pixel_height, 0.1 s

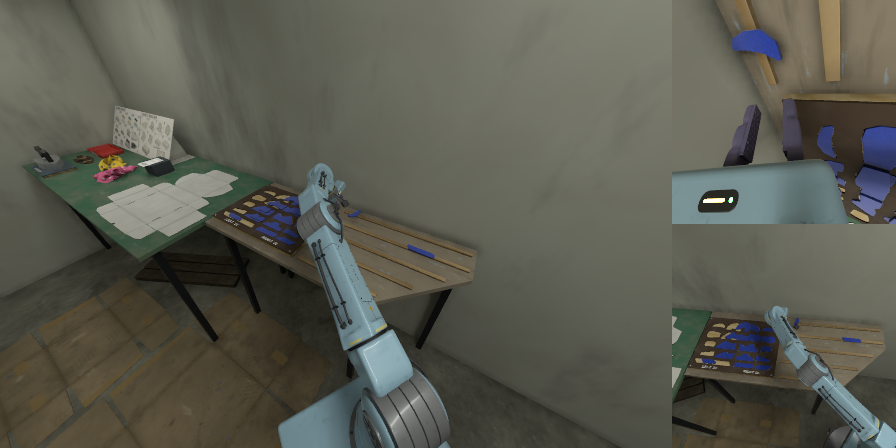R 10 554 842, 37 88 30, -53 47 -71, 27. Head -26 38. Camera 621, 0 62 79, 100 0 0

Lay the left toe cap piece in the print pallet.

R342205066481467474500
